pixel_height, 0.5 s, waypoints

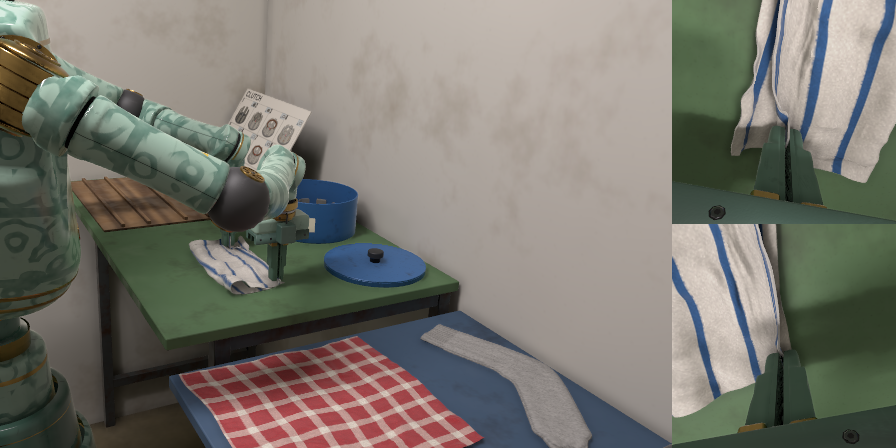R -82 513 1194, 0 100 0, 86 0 50, 2. L -202 515 1365, 0 100 0, -86 0 -50, 2. Base. Camera 537, 2 32 95, 100 -7 0

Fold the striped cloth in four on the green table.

R280271025500500500528 L231238024500500500528
